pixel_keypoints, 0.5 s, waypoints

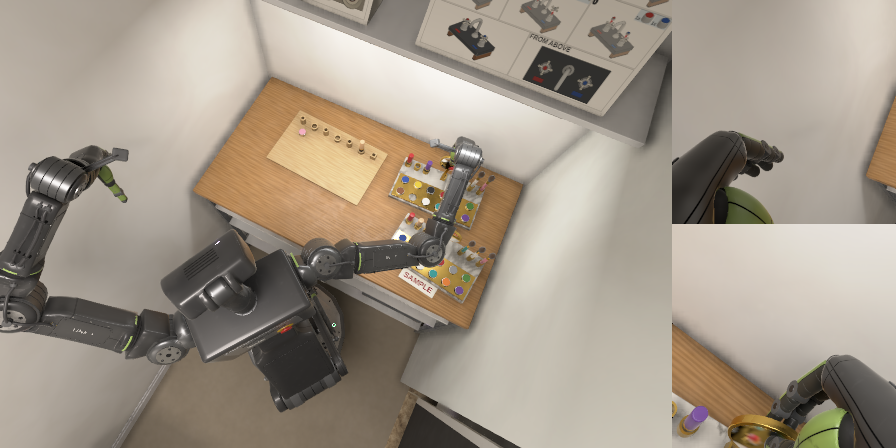R 407 -227 1260, -1 32 95, 42 -86 30, 3, tips 15 36 124, 24 54 126, 6 55 126, -10 42 56, -22 42 51. L -519 -109 851, 1 32 95, 47 83 -28, 96, tips 15 12 123, 21 -106 124, 4 -106 125, -13 -107 122, -28 -104 102. Base. Camera 1304, 0 -32 -95

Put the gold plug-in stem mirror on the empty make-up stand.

R629373501617402502618398500t502517494i497490496m499492496r500501500l501500500 L246391500 B500500500
